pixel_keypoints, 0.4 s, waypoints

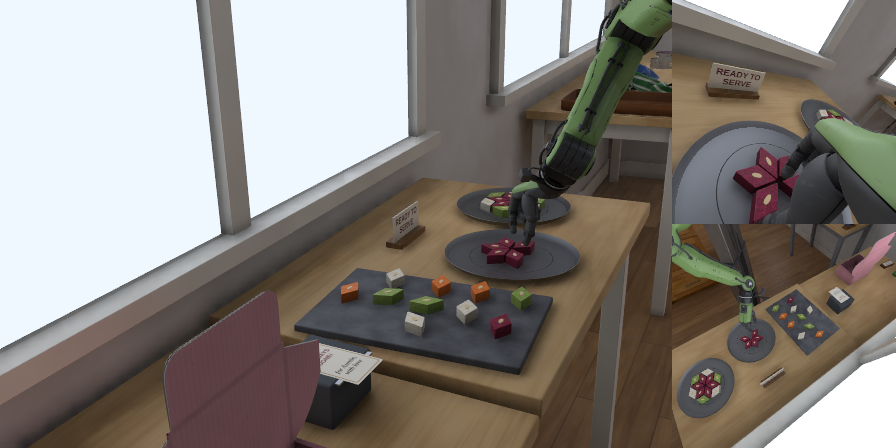R 374 18 1492, -8 92 38, -19 -39 90, 27, tips 15 18 125, 15 76 126, 7 44 74, -10 40 66. Base. Camera 622, -5 -94 -34

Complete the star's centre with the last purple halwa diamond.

R690450439704546427681539429t500500500i500500500m500500499r500500500 B500500500
